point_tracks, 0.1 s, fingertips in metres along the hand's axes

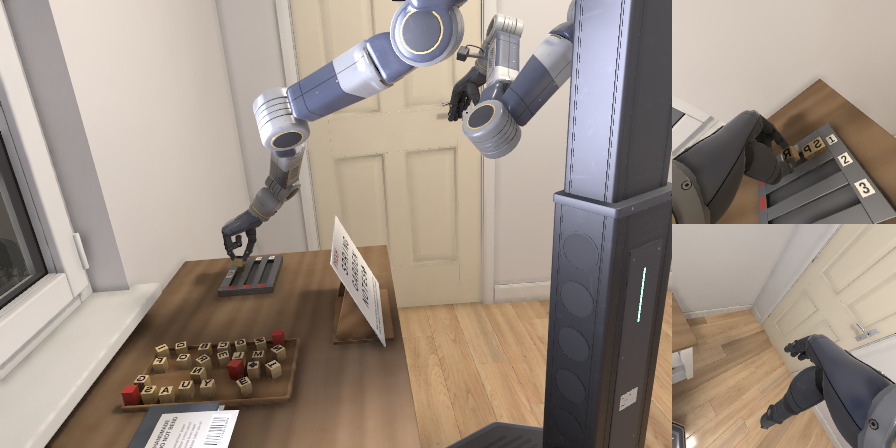R 348 -280 1287, 11 93 34, -46 -26 85, 96, tips 15 -12 123, 21 106 124, 4 106 125, -13 107 122, -28 104 102. L -254 84 1269, -6 94 35, 100 7 -1, 6, tips 15 -32 124, 15 -61 125, 7 -45 63, -10 -42 56, -22 -41 51. Base. Camera 550, -10 -93 -34
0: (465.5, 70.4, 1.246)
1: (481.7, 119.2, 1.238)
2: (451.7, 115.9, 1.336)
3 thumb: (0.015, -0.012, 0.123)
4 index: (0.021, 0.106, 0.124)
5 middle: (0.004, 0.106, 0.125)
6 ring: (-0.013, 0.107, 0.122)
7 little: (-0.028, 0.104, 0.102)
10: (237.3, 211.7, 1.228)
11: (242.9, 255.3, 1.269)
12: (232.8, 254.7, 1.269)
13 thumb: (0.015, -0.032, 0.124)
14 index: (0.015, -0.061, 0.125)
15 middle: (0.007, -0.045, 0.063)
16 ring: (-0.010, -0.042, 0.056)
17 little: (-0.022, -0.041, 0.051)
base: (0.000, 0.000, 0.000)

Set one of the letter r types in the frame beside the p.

0: (465.5, 70.3, 1.245)
1: (481.7, 119.2, 1.237)
2: (451.7, 115.8, 1.336)
10: (237.4, 212.5, 1.229)
11: (241.7, 256.0, 1.270)
12: (234.1, 255.5, 1.270)
13 thumb: (0.016, -0.046, 0.119)
14 index: (0.017, -0.048, 0.120)
17 little: (-0.021, -0.041, 0.051)
